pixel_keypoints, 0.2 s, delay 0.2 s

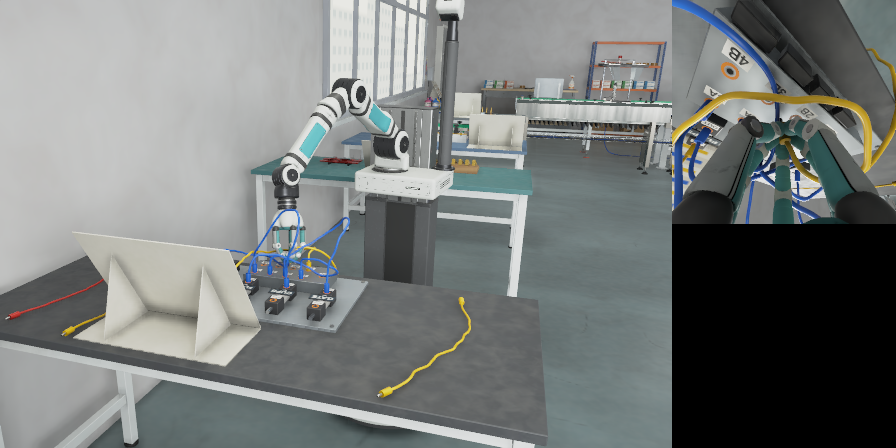R -145 105 1731, 4 100 -5, 88 -5 -47, 9, tips 0 -11 145, 10 -4 147, 8 10 146, -10 10 146, -12 -4 147. Base. Camera 1499, 1 -96 -29

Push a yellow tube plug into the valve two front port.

R456490505452548506463548503t500522485i467511471m479472473r522473473l532510473 B500500500
